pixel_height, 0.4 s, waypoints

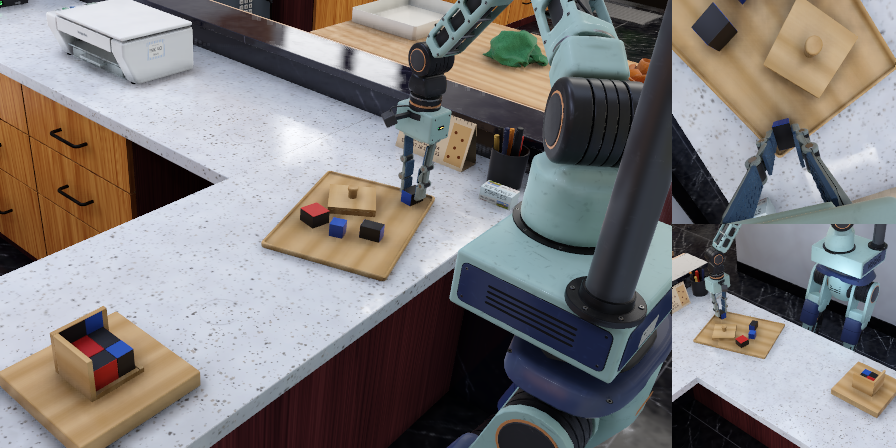R 216 751 1414, 0 100 0, -68 0 74, 27. Base. Camera 793, 4 52 86, 100 -7 0

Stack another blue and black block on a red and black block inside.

R413180054501502500492 B500500500
